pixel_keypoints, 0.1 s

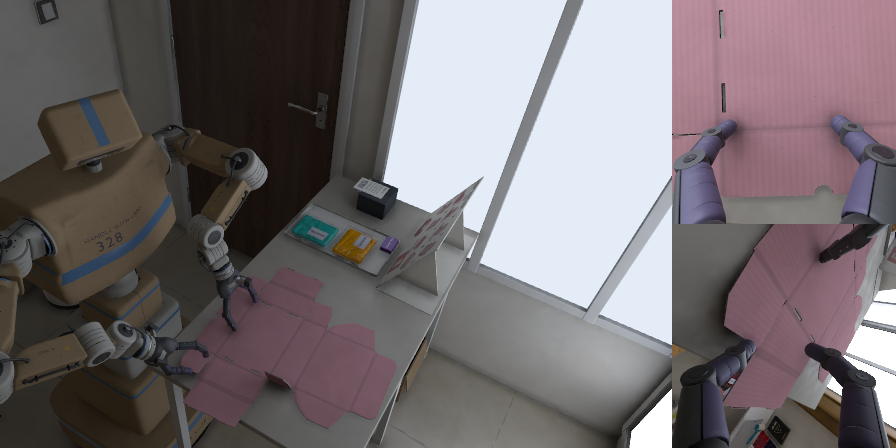R -364 358 1419, 61 39 69, 70 -67 -24, 52, tips 0 -39 148, 0 30 147. L -268 259 1595, 29 81 51, -40 59 -70, 99, tips 0 58 146, 0 -58 147. Base. Camera 1297, 10 -74 -66

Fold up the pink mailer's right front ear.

R325672498357697498370679500t500509499i500501500 L393588505399653509417615502t500502500i500505502 B500500500
